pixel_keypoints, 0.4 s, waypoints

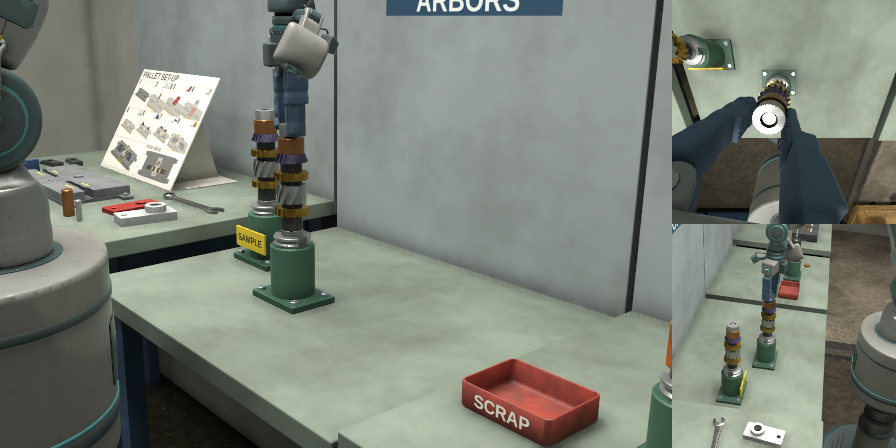R -67 -153 1260, 0 97 26, 37 24 -90, 35. Base. Camera 473, 0 -97 -26

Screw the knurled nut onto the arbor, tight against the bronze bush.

R453243499454355487455358511 B500500500
